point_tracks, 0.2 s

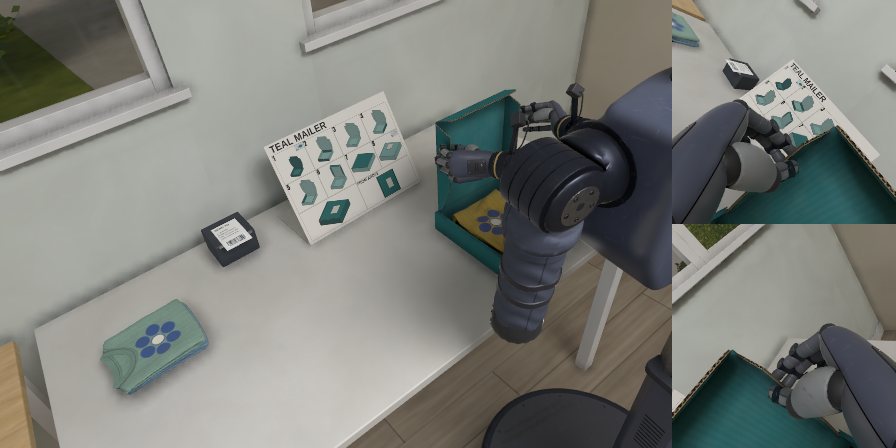R 462 -275 1225, -74 -7 67, 58 -58 57, 4, tips 17 39 125, 21 58 126, 4 57 126, -12 55 121, -27 51 109. L 271 -179 1151, -16 -39 91, 97 -23 7, 3, tips 16 -40 125, 22 -59 127, 4 -58 125, -13 -55 121, -28 -53 110. Base. Camera 902, -14 -76 -63
0: (567.2, 110.6, 1.145)
1: (515.4, 116.7, 1.219)
2: (518.7, 112.5, 1.232)
3: (0.017, 0.039, 0.125)
4: (0.021, 0.058, 0.126)
5: (0.004, 0.057, 0.126)
6: (-0.012, 0.055, 0.121)
7: (-0.027, 0.051, 0.109)
10: (469.4, 161.9, 1.042)
11: (453.3, 146.9, 1.152)
12: (444.0, 149.1, 1.150)
13: (0.016, -0.040, 0.125)
14: (0.022, -0.059, 0.127)
15: (0.004, -0.058, 0.125)
16: (-0.013, -0.055, 0.121)
17: (-0.028, -0.053, 0.110)
base: (0.000, 0.000, 0.000)

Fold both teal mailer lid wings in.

0: (565.4, 110.3, 1.145)
1: (512.8, 117.9, 1.214)
2: (516.6, 112.5, 1.232)
3: (0.017, 0.034, 0.125)
4: (0.021, 0.060, 0.125)
5: (0.004, 0.059, 0.125)
6: (-0.012, 0.060, 0.121)
7: (-0.027, 0.056, 0.109)
10: (469.7, 161.0, 1.043)
11: (457.1, 145.9, 1.153)
12: (445.0, 148.4, 1.152)
13: (0.016, -0.035, 0.125)
14: (0.022, -0.062, 0.127)
15: (0.004, -0.061, 0.125)
16: (-0.013, -0.059, 0.121)
17: (-0.028, -0.058, 0.110)
